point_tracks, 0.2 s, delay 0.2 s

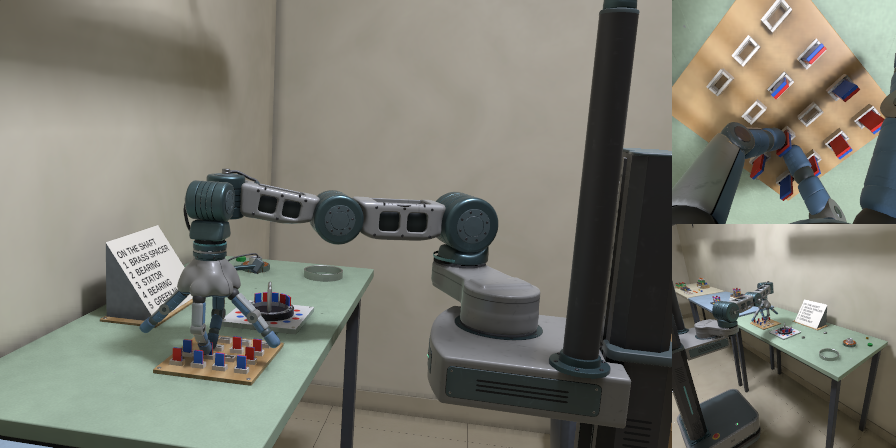R -233 216 1180, -5 99 17, -20 15 -97, 5, tips 0 -12 158, 124 0 138, 0 12 158, -124 0 138. Base. Camera 456, 5 -99 -16
0: (208.5, 277.3, 1.160)
1: (210.2, 338.7, 1.192)
2: (204.9, 343.2, 1.168)
3: (0.000, -0.012, 0.158)
4: (0.124, 0.000, 0.138)
5: (0.000, 0.012, 0.158)
6: (-0.124, 0.000, 0.138)
base: (0.000, 0.000, 0.000)

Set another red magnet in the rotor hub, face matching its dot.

0: (208.7, 271.0, 1.159)
1: (209.9, 333.1, 1.189)
2: (205.7, 336.6, 1.169)
3: (0.000, -0.005, 0.155)
4: (0.119, 0.000, 0.142)
5: (0.000, 0.003, 0.153)
6: (-0.120, 0.000, 0.142)
